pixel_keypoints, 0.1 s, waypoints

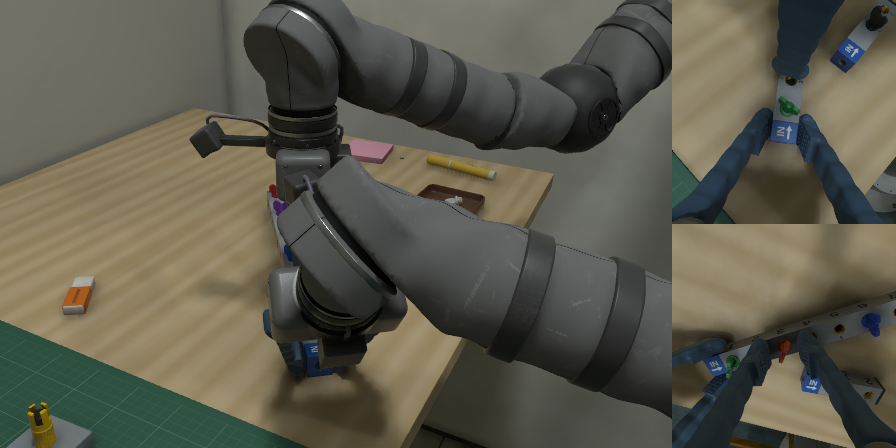R -32 64 669, -1 89 46, -4 -46 89, 29. L -17 122 610, -12 46 88, 98 -8 17, 24. Camera 1207, 1 -89 -46

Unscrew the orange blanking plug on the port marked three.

R467433500468599519468582482 L496626500492688497470692503
